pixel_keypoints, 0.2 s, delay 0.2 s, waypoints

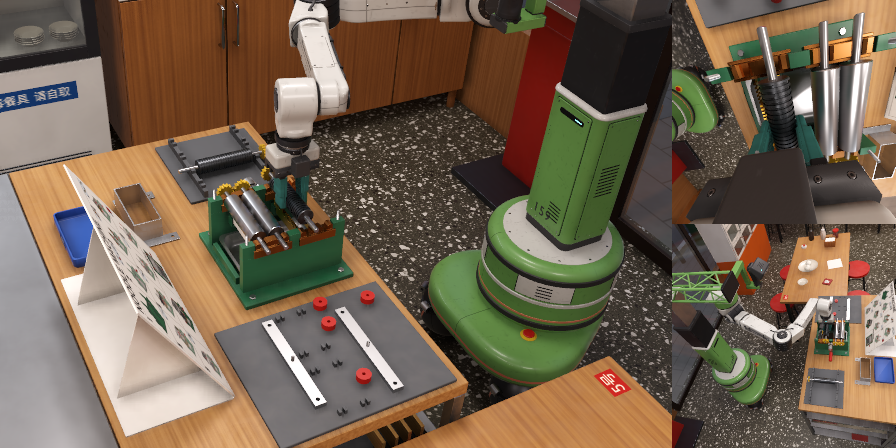R -90 -53 1674, -7 79 61, -88 25 -41, 34. Base. Camera 1953, 6 -79 -61

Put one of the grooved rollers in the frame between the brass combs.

R456385501458459497449463505 B500500500
